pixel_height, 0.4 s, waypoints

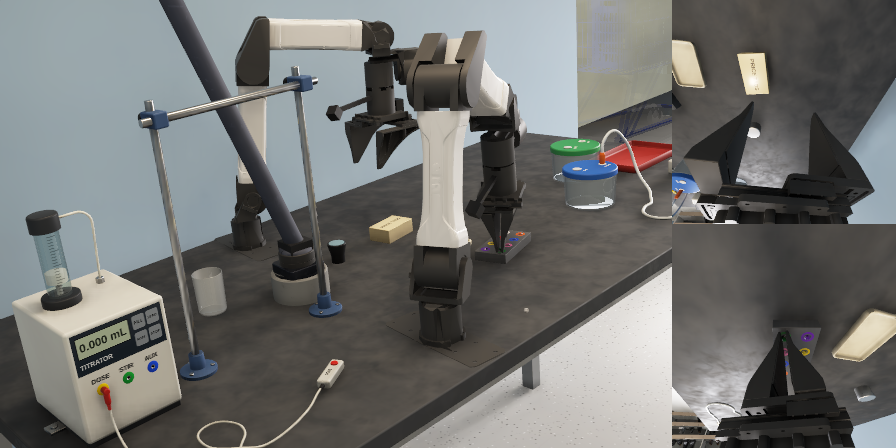R 235 542 1367, 5 99 12, -93 0 36, 7. L 17 423 1610, -3 100 -1, -59 -1 81, 75. Camera 573, -4 32 95, 99 11 0

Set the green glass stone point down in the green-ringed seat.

R499245031500500500515 L366159150
